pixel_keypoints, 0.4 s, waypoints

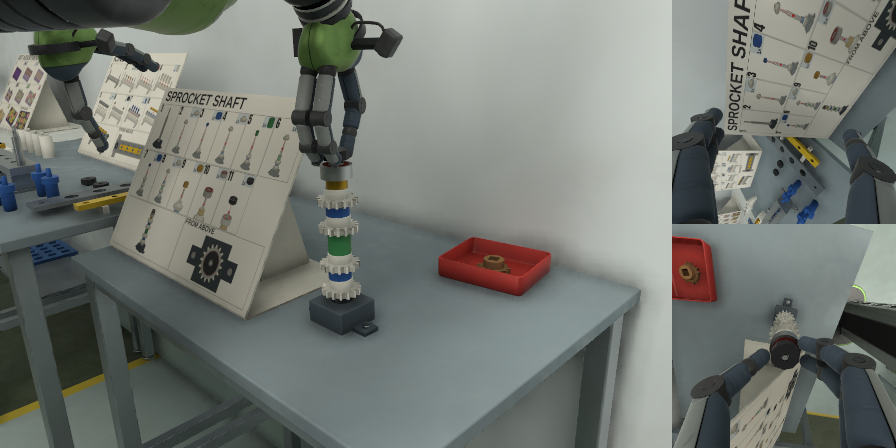R 0 -89 668, 5 95 32, -50 30 -82, 31, tips 0 -24 146, 12 24 147, -12 25 147. L -319 -184 866, 37 48 79, -32 87 -37, 126, tips 0 75 145, 12 -74 147, -12 -74 147. Base. Camera 350, -4 -95 -32

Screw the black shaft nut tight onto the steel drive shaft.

R495221499505380484494387515t500530487i500476492m500476491 L228229500 B500500500
